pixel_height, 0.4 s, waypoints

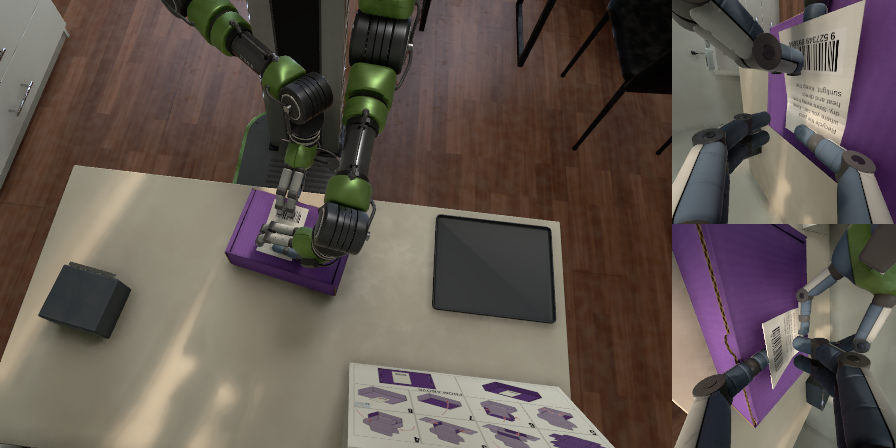R -76 926 428, -23 61 -76, -18 -79 -58, 21, tips 0 -20 144, 12 18 146, -12 18 147. L -107 929 351, -77 59 26, 56 81 -19, 26, tips 0 20 144, 12 -23 147, -12 -23 146. Base. Camera 1034, 2 92 39, 100 -2 0

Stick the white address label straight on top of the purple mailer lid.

R289197110500500500506t500494501i500500500m500500500 L272243098500500500531t500531503i500501500m500501500 B500500500
